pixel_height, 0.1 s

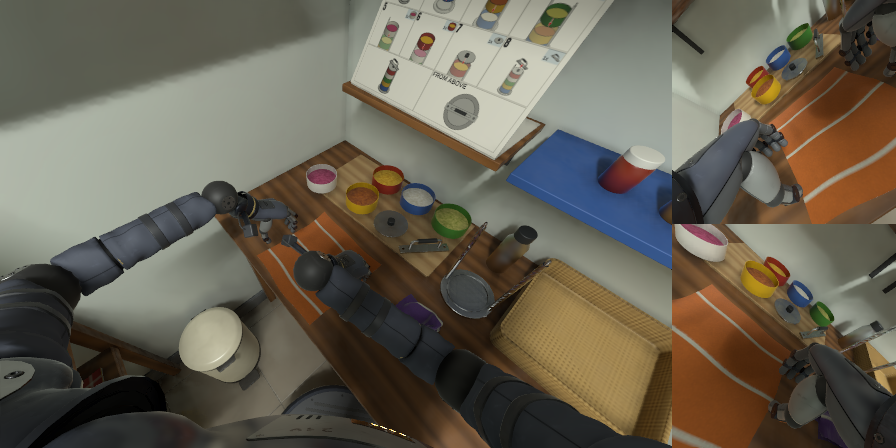R 22 627 311, 0 100 -1, 71 1 71, 42, tips 15 18 124, 21 75 125, 4 76 125, -13 76 121, -28 78 110. L -159 610 441, -1 100 -1, -81 -1 -58, 60, tips 15 -9 124, 21 -83 126, 4 -84 126, -13 -82 121, -27 -83 109. Base. Head 8 52. Camera 696, 0 79 62, 100 0 0

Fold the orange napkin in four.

R343279055500500500500t500500500i500500500r500499500l500499500 L285228077501501500490t500497500i500501500m500501500r500503500l500502500 B500500500 E501500
